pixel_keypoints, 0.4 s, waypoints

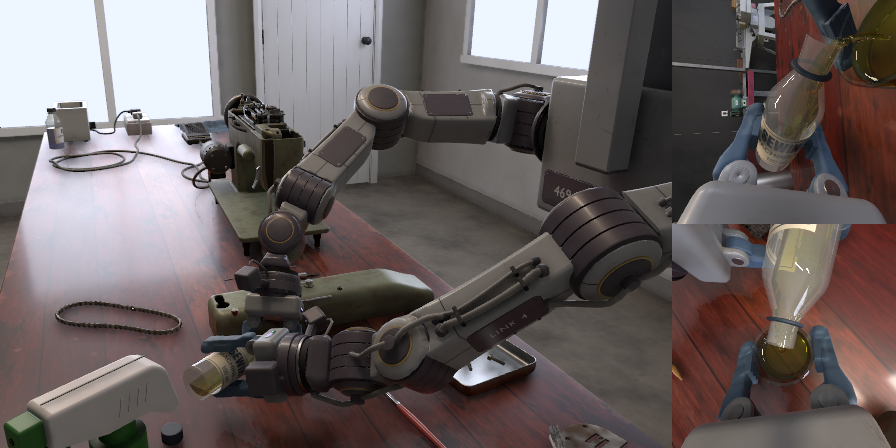R -89 186 786, -8 94 -33, -99 -5 9, 54. L -138 170 711, -92 12 37, 19 97 16, 39. Camera 468, 1 -94 -34

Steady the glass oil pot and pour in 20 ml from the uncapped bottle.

R440577500457711500407706500 L471720497391752510377695501
